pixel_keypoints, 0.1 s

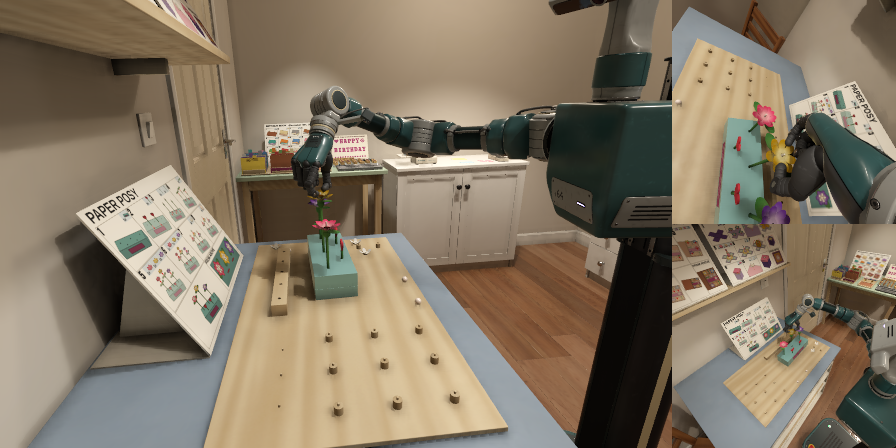R -38 -62 822, 3 95 32, -40 31 -86, 16, tips 17 24 106, 17 67 107, 6 43 70, -10 41 63, -22 40 57. Base. Camera 404, -3 -95 -32

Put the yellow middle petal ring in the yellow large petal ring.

R480377500487455504479461497t499497500i500504500m500500504r500499503l500500502
